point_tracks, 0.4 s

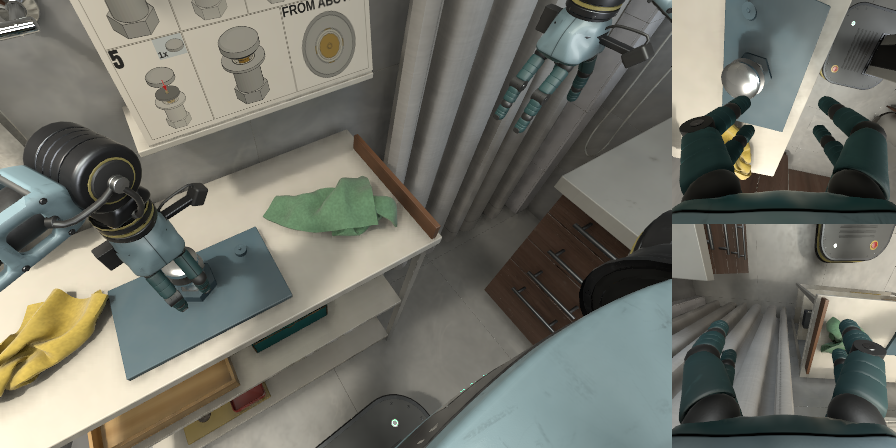R 317 -190 552, 0 57 82, -82 47 -33, 112, tips 19 -66 131, 19 66 131, -19 66 131, -19 -66 131. L -229 72 502, -2 56 83, 72 58 -38, 70, tips 19 43 131, 19 -43 131, -19 -43 131, -19 43 131. Base. Camera 630, 0 -57 -82
0: (581.9, 21.2, 0.454)
1: (563.2, 86.8, 0.574)
2: (510.3, 116.8, 0.530)
3: (0.019, -0.066, 0.131)
4: (0.019, 0.066, 0.131)
5: (-0.019, 0.066, 0.131)
6: (-0.019, -0.066, 0.131)
10: (135.5, 227.6, 0.403)
11: (191.7, 294.6, 0.485)
12: (156.9, 254.6, 0.519)
13: (0.019, 0.043, 0.131)
14: (0.019, -0.043, 0.131)
15: (-0.019, -0.043, 0.131)
16: (-0.019, 0.043, 0.131)
base: (0.000, 0.000, 0.000)

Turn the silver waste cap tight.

0: (581.7, 21.4, 0.454)
1: (563.0, 86.8, 0.575)
2: (510.2, 116.9, 0.531)
10: (134.4, 232.4, 0.387)
11: (193.0, 301.7, 0.468)
12: (156.8, 260.0, 0.503)
14: (0.019, -0.044, 0.131)
15: (-0.019, -0.044, 0.131)
